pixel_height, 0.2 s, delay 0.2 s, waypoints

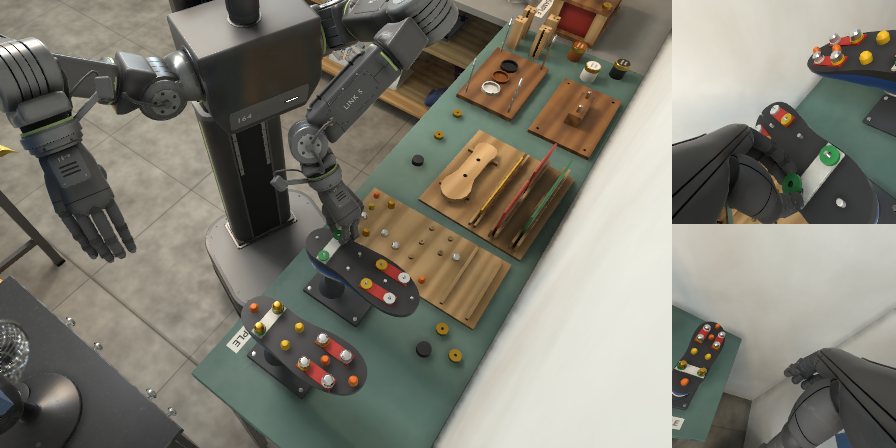R -285 539 361, 0 100 0, 52 0 -85, 81, tips 13 -10 103, 18 89 104, 3 90 105, -11 90 102, -24 88 86. L 19 807 516, 0 100 0, -69 0 72, 16, tips 12 -25 105, 20 -54 105, 5 -52 105, -8 -34 52, -18 -33 48. Base. Camera 1015, 1 83 55, 100 -2 0

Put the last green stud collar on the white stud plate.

R114219476500500500500 L339233202500500500485t501495499i500502500m500502499r500500501l500500500 B500500500
